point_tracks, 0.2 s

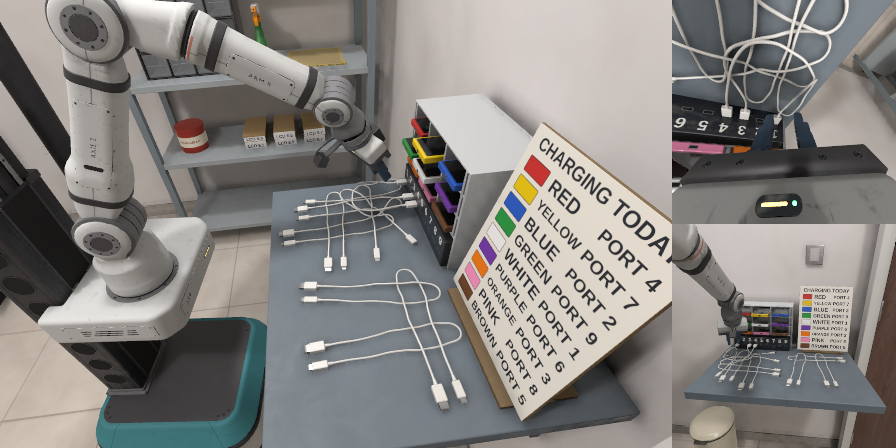R 102 -120 798, 47 45 75, -53 -54 66, 28. Camera 508, -5 -75 -66
0: (357.2, 137.5, 0.708)
1: (386.0, 175.6, 0.783)
2: (373.2, 166.4, 0.814)

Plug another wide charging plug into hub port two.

0: (352.7, 143.2, 0.691)
1: (377.6, 176.4, 0.783)
2: (359.4, 170.1, 0.806)
